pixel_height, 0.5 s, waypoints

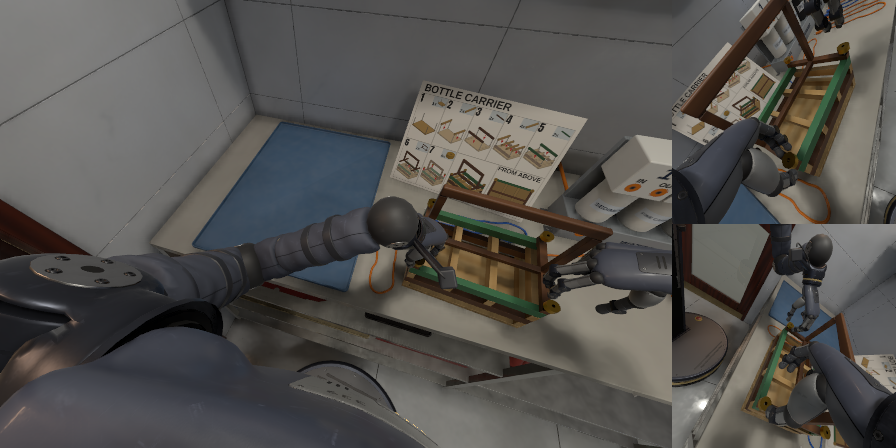R 406 425 146, 0 100 0, -90 0 44, 59, tips 15 9 124, 24 81 125, 6 85 125, -10 40 66, -21 39 60. L 178 498 258, 0 100 0, -84 0 -54, 27, tips 16 -26 125, 24 -70 126, 6 -67 125, -10 -42 58, -22 -41 53. Base. Head 25 55. Camera 643, 0 82 57, 100 0 0

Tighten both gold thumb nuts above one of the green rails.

R564300167500484500478t500511500i500491500m500487500r500500500l500499501 L421252167500454500510t500505500i500496500m500495500r500502508l501502505 B500500500 E501499
